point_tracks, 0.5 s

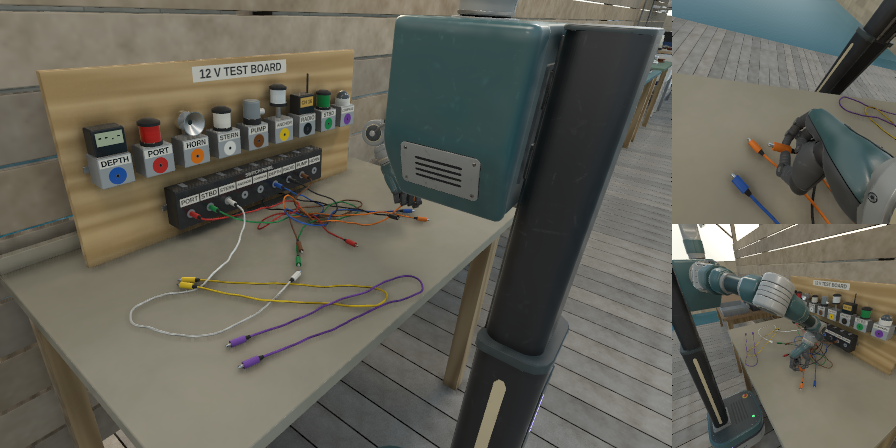R 208 -53 1211, 20 75 63, 42 51 -75, 0, tips 15 37 105, 19 56 107, 7 45 63, -10 42 56, -22 41 51. Base. Camera 557, 5 -89 -46
0: (404.8, 168.8, 1.136)
1: (406.9, 202.5, 1.219)
2: (410.8, 206.0, 1.204)
3: (0.015, 0.037, 0.105)
4: (0.019, 0.056, 0.107)
5: (0.007, 0.045, 0.063)
6: (-0.010, 0.042, 0.056)
7: (-0.022, 0.041, 0.051)
base: (0.000, 0.000, 0.000)

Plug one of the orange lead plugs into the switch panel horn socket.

0: (393.4, 164.8, 1.143)
1: (386.3, 194.3, 1.239)
2: (392.1, 197.5, 1.231)
3: (0.022, 0.064, 0.084)
4: (0.025, 0.029, 0.084)
6: (-0.011, 0.042, 0.057)
7: (-0.021, 0.041, 0.051)
